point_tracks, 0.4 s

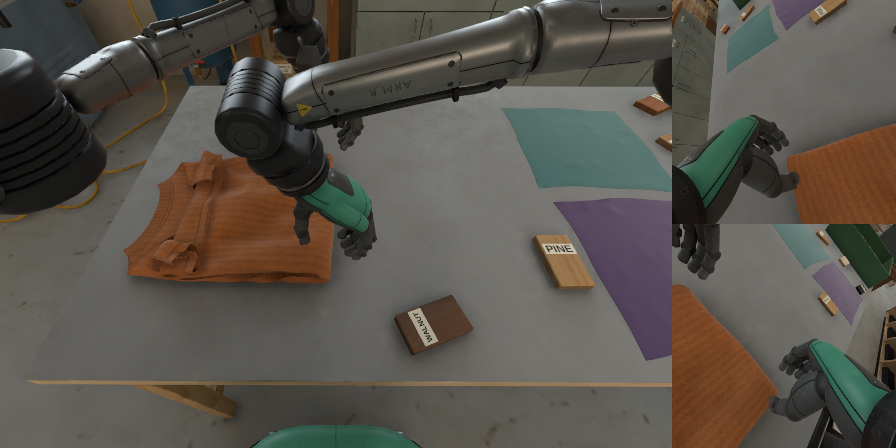R -15 17 431, -23 64 73, 95 -3 32, 42, tips 15 18 124, 21 75 126, 4 75 125, -13 76 122, -28 78 109. L -12 -154 565, -24 64 73, -94 3 -33, 42, tips 15 -19 124, 21 -75 125, 4 -75 125, -12 -76 121, -27 -78 109. Base. Head 0 42. Camera 1236, 0 -61 -79
0: (346.2, 169.8, 0.343)
1: (303.1, 236.0, 0.421)
2: (345.0, 234.1, 0.440)
3: (0.015, 0.018, 0.124)
4: (0.021, 0.075, 0.126)
5: (0.004, 0.075, 0.125)
6: (-0.013, 0.076, 0.122)
7: (-0.028, 0.078, 0.109)
10: (345.7, 76.0, 0.477)
11: (312.4, 139.1, 0.554)
12: (344.1, 141.2, 0.575)
13: (0.015, -0.019, 0.124)
14: (0.021, -0.075, 0.125)
15: (0.004, -0.075, 0.125)
16: (-0.012, -0.076, 0.121)
17: (-0.027, -0.078, 0.109)
base: (0.000, 0.000, 0.000)
head: (-0.001, 0.731)

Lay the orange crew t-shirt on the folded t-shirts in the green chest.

0: (338.7, 187.4, 0.365)
1: (300.5, 246.7, 0.445)
2: (340.7, 244.4, 0.463)
5: (0.004, 0.076, 0.125)
6: (-0.013, 0.076, 0.121)
10: (340.9, 94.2, 0.498)
11: (310.2, 152.4, 0.577)
12: (341.1, 154.0, 0.596)
13: (0.015, -0.018, 0.124)
17: (-0.027, -0.079, 0.109)
